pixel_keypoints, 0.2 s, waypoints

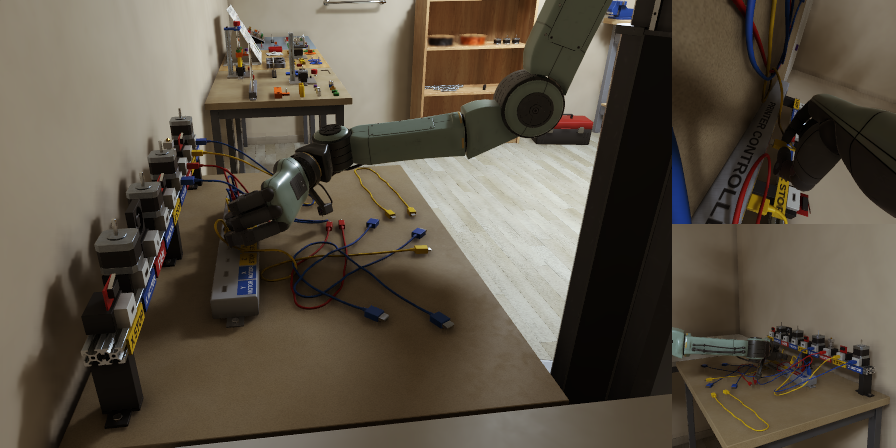R -180 16 842, -91 41 -6, 22 34 -92, 0, tips 21 42 128, 24 69 131, 8 54 76, -14 52 67. Base. Camera 434, -1 -90 -43

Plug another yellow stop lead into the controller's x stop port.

R455470499386515498387520504t503514493i503486492m500499501r500500500 B500500500
